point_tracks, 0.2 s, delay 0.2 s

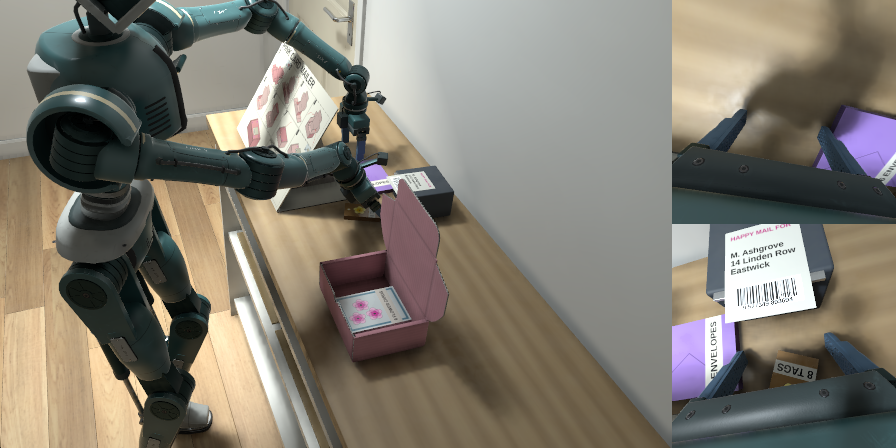R 108 -44 1634, 53 52 67, 34 60 -73, 107. L 46 -211 1846, -4 79 61, 35 59 -73, 99. Base. Camera 989, 4 -78 -62
0: (353.7, 178.1, 1.553)
1: (368.9, 190.9, 1.680)
2: (388.9, 220.7, 1.588)
10: (353.7, 109.0, 1.773)
11: (359.3, 158.4, 1.803)
12: (343.7, 136.9, 1.890)
base: (0.000, 0.000, 0.000)

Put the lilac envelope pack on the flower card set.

0: (353.1, 176.6, 1.561)
1: (368.0, 189.5, 1.688)
2: (387.6, 219.2, 1.596)
10: (355.1, 111.2, 1.768)
11: (360.6, 160.7, 1.798)
12: (345.0, 139.0, 1.885)
